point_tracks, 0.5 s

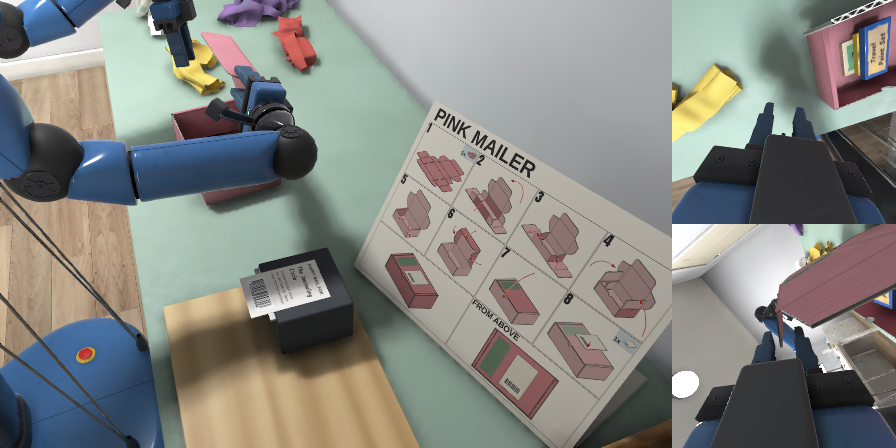R -158 -238 971, -42 -61 67, -27 79 56, 30. L -324 -355 1233, 13 82 56, -10 58 -81, 30. Base. Camera 713, 0 -73 -68
0: (265.7, 116.8, 0.891)
1: (244.0, 68.0, 0.957)
2: (238.9, 95.4, 0.985)
10: (167.0, -1.3, 1.165)
11: (179.8, 60.9, 1.213)
12: (187.2, 52.9, 1.253)
base: (0.000, 0.000, 0.000)

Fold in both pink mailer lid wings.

0: (273.0, 116.2, 0.853)
1: (249.6, 72.6, 0.929)
2: (249.2, 101.9, 0.956)
10: (178.7, -9.3, 1.177)
11: (189.5, 52.9, 1.213)
12: (204.9, 46.6, 1.249)
